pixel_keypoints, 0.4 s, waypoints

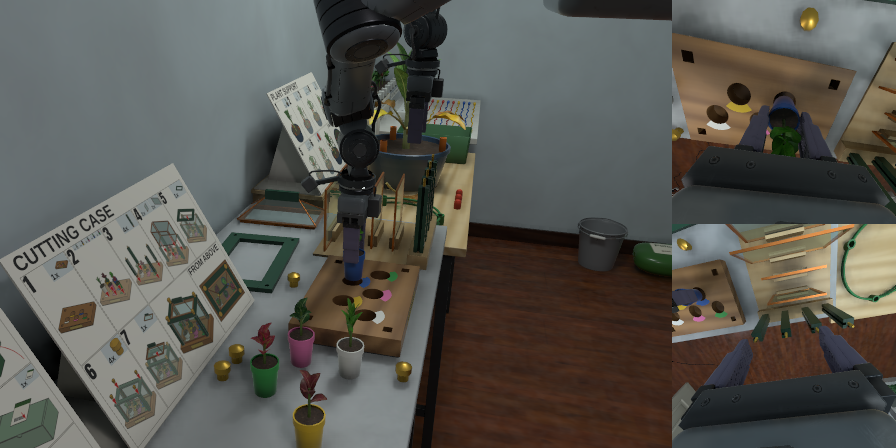R 175 -199 1276, -3 92 38, 23 -36 90, 94. L 34 51 1132, -2 92 38, 24 -36 90, 42. Base. Camera 571, 3 -92 -38

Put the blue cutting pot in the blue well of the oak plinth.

R584277500 L519460505519538503513556507 B500500500
